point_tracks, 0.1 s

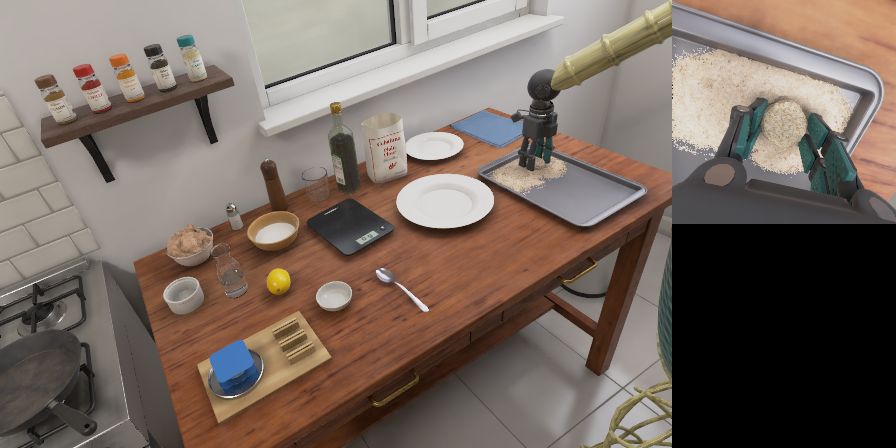R 606 -196 1349, 15 79 59, 87 -40 31, 54. Base. Camera 1632, -16 -79 -60
0: (538.7, 122.1, 1.278)
1: (525.0, 162.9, 1.338)
2: (542.6, 154.4, 1.360)
base: (0.000, 0.000, 0.000)

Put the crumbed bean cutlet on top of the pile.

0: (539.0, 121.6, 1.277)
1: (525.3, 162.3, 1.337)
2: (542.7, 153.9, 1.359)
